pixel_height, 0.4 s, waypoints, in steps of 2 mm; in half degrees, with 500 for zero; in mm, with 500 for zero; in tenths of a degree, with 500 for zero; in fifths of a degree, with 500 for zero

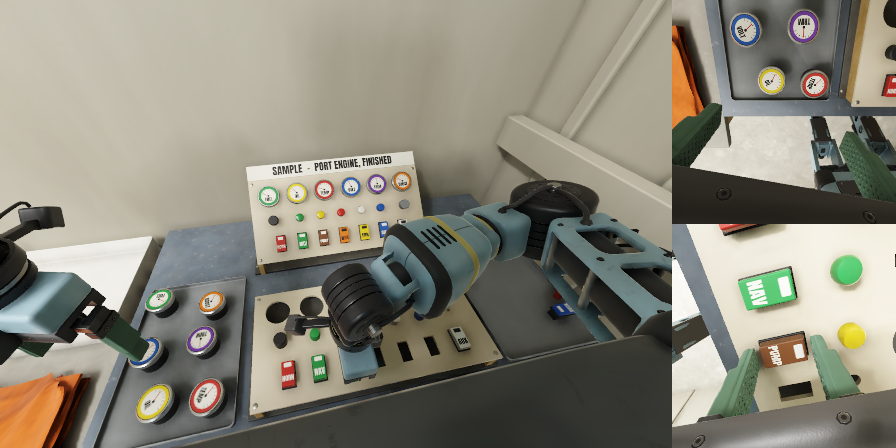R 24 493 162, -1 100 1, -19 -1 98, 49. L -295 311 115, 1 100 -1, 100 -1 -4, 110. Base. Head -11 44. Camera 1431, 0 69 72, 100 0 0

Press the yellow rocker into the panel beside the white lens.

R365334480500496500487 L086346560 B500500500 E500500
